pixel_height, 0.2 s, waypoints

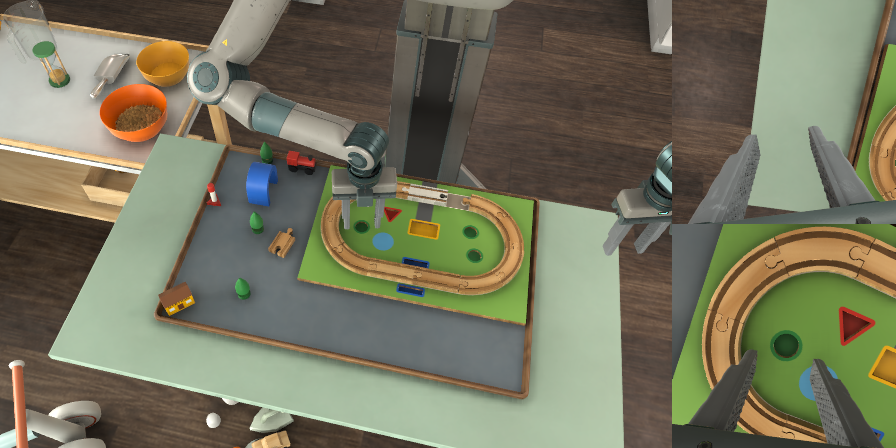R 51 1142 753, 0 100 1, 100 0 3, 56. L 560 1035 623, 0 100 0, -100 0 -8, 52. Base. Camera 1203, 0 84 55, 100 1 0

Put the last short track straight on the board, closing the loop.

R324225061499526501500 L624245167 B500500500
